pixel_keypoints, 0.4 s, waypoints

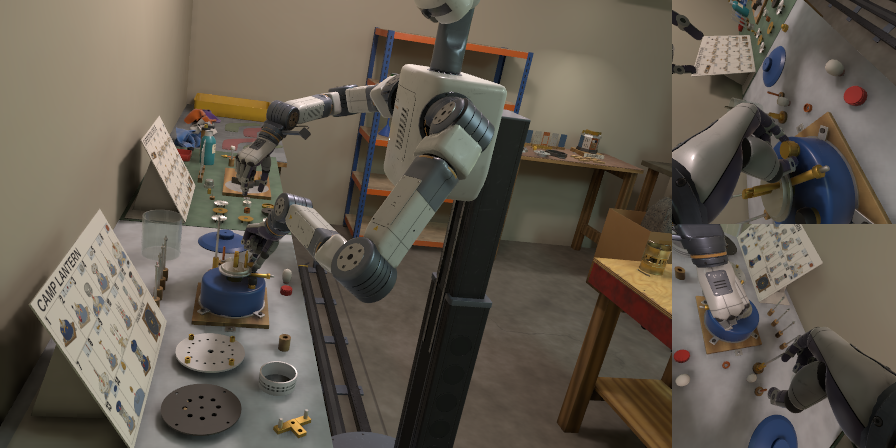R -226 -95 1597, -15 93 33, -59 18 -78, 27, tips 15 18 124, 15 77 126, 6 44 74, -10 40 66, -22 39 60. L -209 103 1482, -49 85 19, 28 35 -89, 11, tips 16 -28 124, 15 -64 126, 6 -45 63, -10 -42 56, -22 -42 51. Base. Camera 1538, 15 -93 -33

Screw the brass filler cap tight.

R421383500424445502410449498t500500500i500500499m500500500r500500500l500500500 L434494512422563502412555499t500505500i500495500m500501500r500500500l500501501 B500500500
